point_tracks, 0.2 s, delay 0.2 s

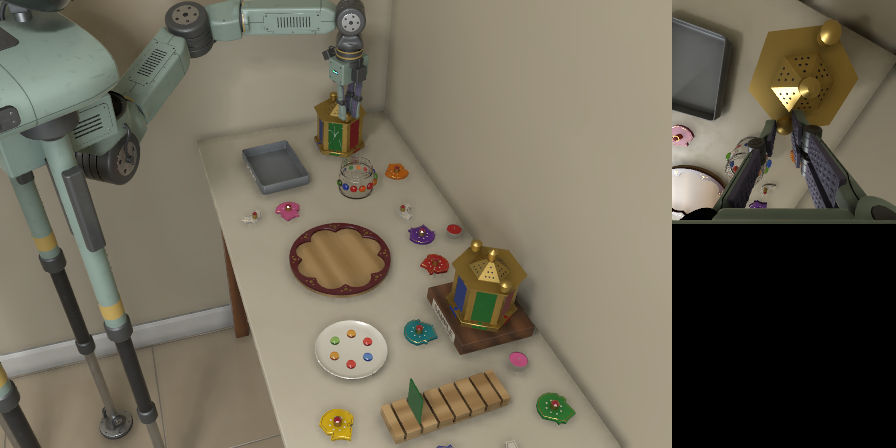R 28 -284 1632, -2 75 66, 75 -42 51, 19. Base. Camera 1775, 2 -75 -66
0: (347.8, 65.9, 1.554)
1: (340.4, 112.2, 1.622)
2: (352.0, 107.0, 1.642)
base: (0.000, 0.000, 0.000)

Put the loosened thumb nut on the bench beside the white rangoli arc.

0: (347.7, 64.6, 1.552)
1: (343.7, 111.2, 1.621)
2: (348.6, 105.5, 1.642)
